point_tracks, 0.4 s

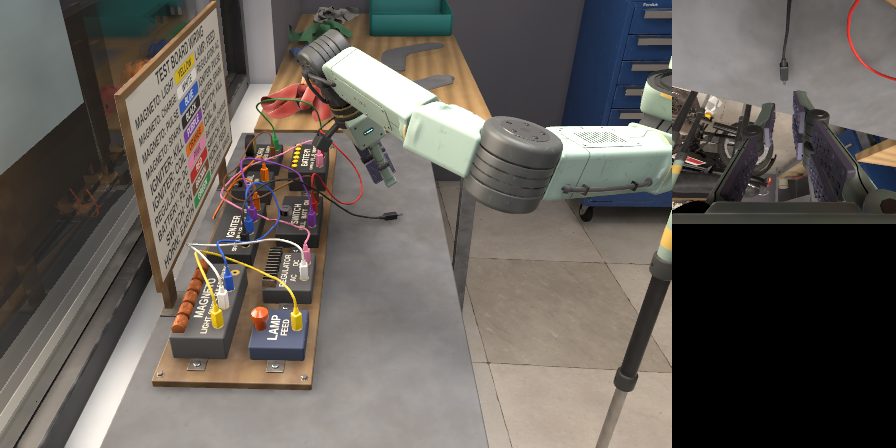R 88 -91 1088, 41 67 62, -35 -51 79, 18. Base. Camera 594, -2 -85 -52
0: (357.8, 120.9, 1.014)
1: (388.3, 177.3, 1.073)
2: (379.6, 167.9, 1.103)
base: (0.000, 0.000, 0.000)

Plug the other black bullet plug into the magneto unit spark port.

0: (354.2, 147.8, 1.041)
1: (388.9, 198.3, 1.099)
2: (379.8, 189.3, 1.129)
